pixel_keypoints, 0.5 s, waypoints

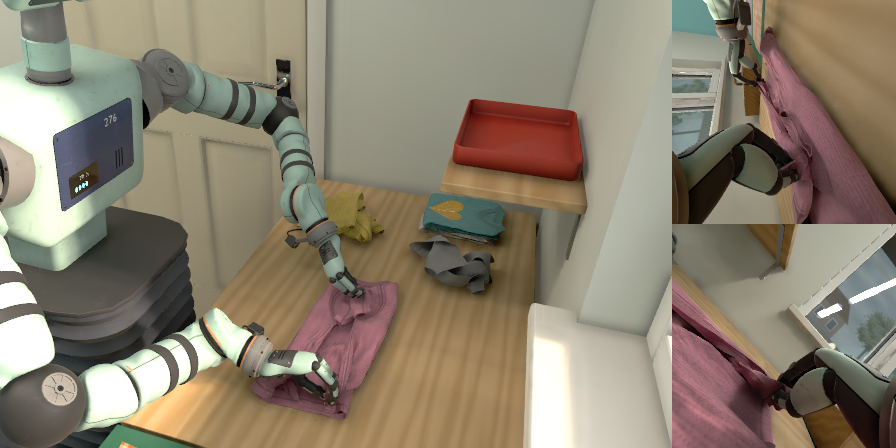R -12 272 889, 57 78 25, 77 -39 -51, 0, tips 13 37 102, 17 48 105, 4 46 104. L 41 130 1111, 64 64 42, -4 -52 86, 2, tips 13 -33 103, 16 -48 105, 3 -48 105. Base. Camera 723, 2 -85 -52

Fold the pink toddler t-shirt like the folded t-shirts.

R442666498476753505495746494t500487502i500507500m500509502 L479534499514585509515605495t500510501i501494500m500493501 B500500500
